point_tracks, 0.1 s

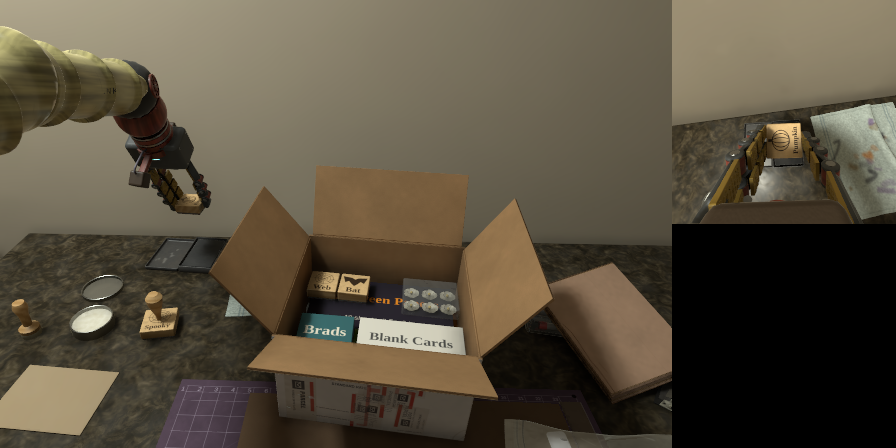R -287 -52 916, 6 52 86, 99 7 -11, 49. Camera 587, 0 -85 -52
0: (166.1, 157.4, 0.814)
1: (171.7, 195.2, 0.920)
2: (205.4, 197.4, 0.913)

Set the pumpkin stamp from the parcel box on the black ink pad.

0: (166.9, 162.8, 0.820)
1: (173.5, 199.8, 0.926)
2: (204.7, 201.9, 0.919)
